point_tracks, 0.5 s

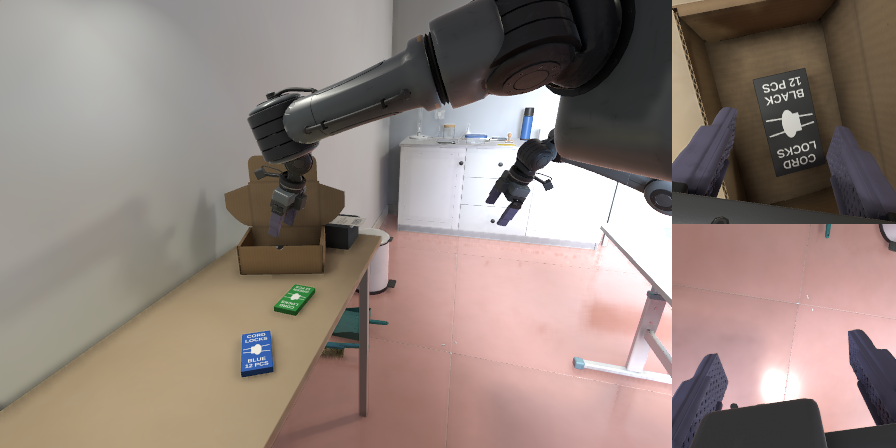R 505 -41 1144, -21 72 66, -3 -68 74, 94. L -150 5 1007, -27 81 51, 40 -39 83, 69. Base. Camera 478, -2 -94 -35
0: (516.5, 179.2, 1.065)
1: (502.5, 222.1, 1.102)
2: (489.7, 198.4, 1.186)
10: (289.7, 187.4, 0.945)
11: (288.8, 218.8, 1.044)
12: (272.0, 231.5, 0.970)
base: (0.000, 0.000, 0.000)

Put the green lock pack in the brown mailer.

10: (287.3, 186.5, 0.901)
11: (294.9, 219.7, 1.001)
12: (267.3, 230.2, 0.940)
